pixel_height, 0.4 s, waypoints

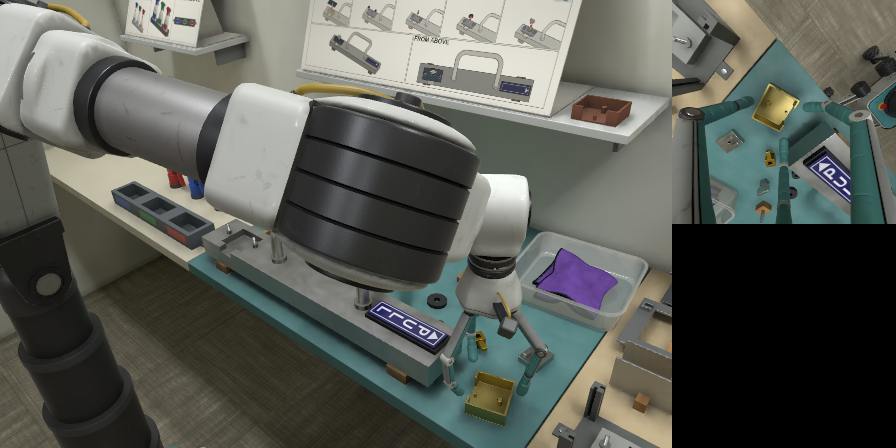R 168 621 555, 0 100 0, -88 0 47, 79, tips 0 -58 200, 34 20 199, -35 20 199. Base. Camera 672, -4 52 85, 100 8 0

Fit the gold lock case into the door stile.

R478386027500500500501t500500500i501500500m500500500 B500500500
